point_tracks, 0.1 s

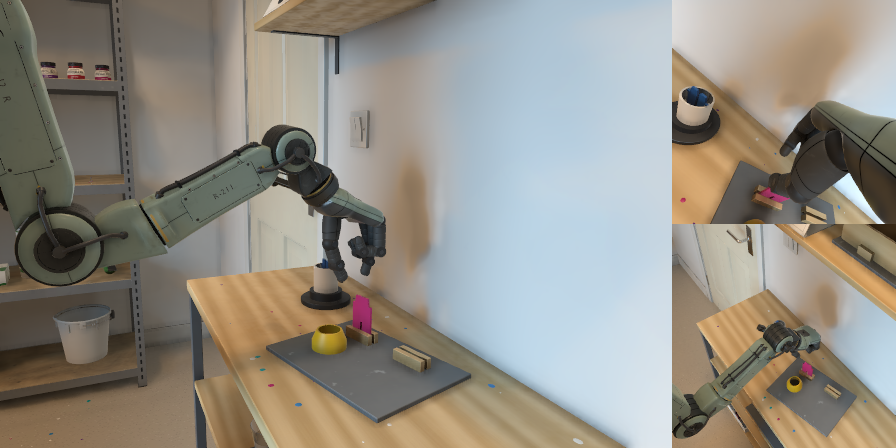R 32 82 917, 5 97 23, 85 -17 50, 16, tips 19 31 148, 20 82 150, 8 52 89, -13 49 79. Camera 1201, 1 -98 -19
0: (349.7, 203.6, 0.889)
1: (344.3, 270.6, 0.908)
2: (361.0, 266.3, 0.926)
3: (0.019, 0.031, 0.148)
4: (0.020, 0.082, 0.150)
5: (0.008, 0.052, 0.089)
6: (-0.013, 0.049, 0.079)

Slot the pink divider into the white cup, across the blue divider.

0: (354.7, 209.2, 0.866)
1: (348.7, 277.9, 0.884)
2: (365.5, 273.4, 0.903)
4: (0.020, 0.081, 0.150)
6: (-0.014, 0.049, 0.079)
